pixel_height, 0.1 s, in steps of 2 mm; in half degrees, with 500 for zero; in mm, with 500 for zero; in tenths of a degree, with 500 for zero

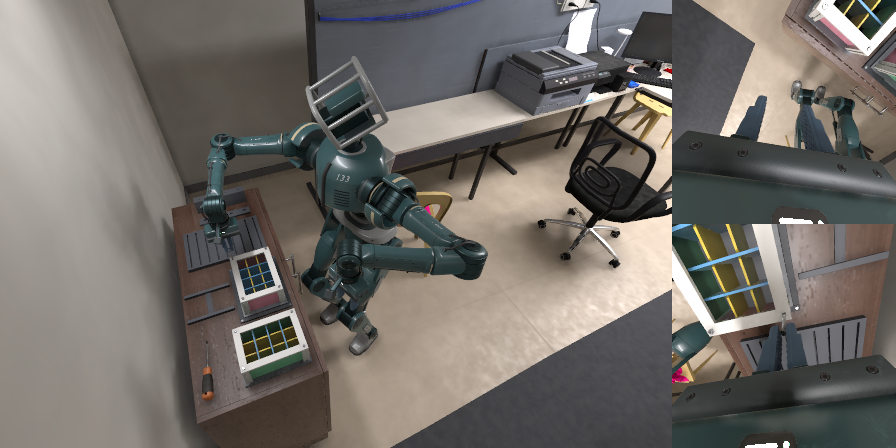R -400 1008 847, 1 100 0, -93 1 -37, 8. L 28 897 558, 0 100 0, -67 0 75, 44. Base. Camera 1975, 0 72 69, 100 1 0

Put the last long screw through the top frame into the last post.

R229251472500500500492 L346299539500500500500 B500500500
